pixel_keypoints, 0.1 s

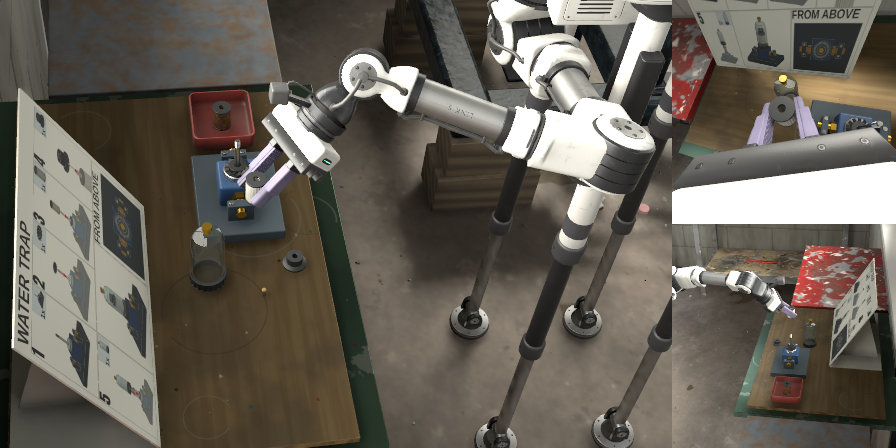R -114 -48 1562, -68 69 22, -52 -68 52, 28. Base. Camera 1338, 7 -64 -76

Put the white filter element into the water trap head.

R467310517415411519404386515 B500500500
